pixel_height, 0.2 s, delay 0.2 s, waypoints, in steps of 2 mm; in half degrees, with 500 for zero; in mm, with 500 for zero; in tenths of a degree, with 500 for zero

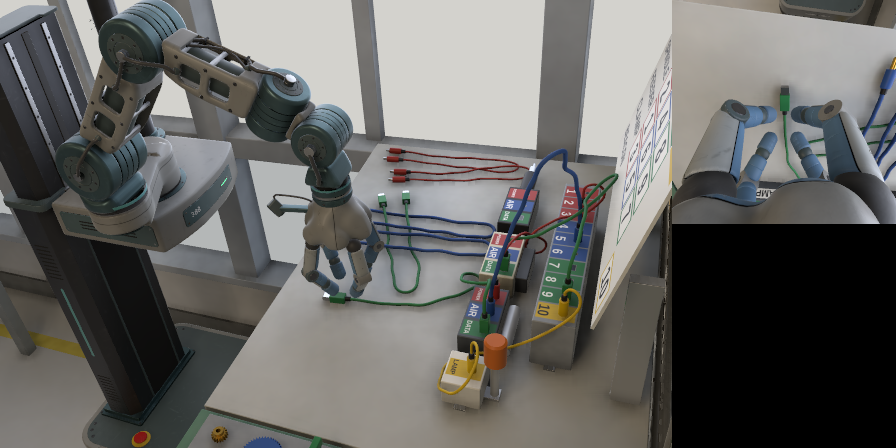R -70 723 837, 2 100 -2, 88 -1 48, 33, tips 0 -26 158, 26 0 158, 0 26 158, -27 0 158. Base. Camera 1634, -7 59 81, 99 12 0

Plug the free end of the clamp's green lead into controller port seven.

R344282452501500501499t500500500i500500500m500500500r501500500 B500500500
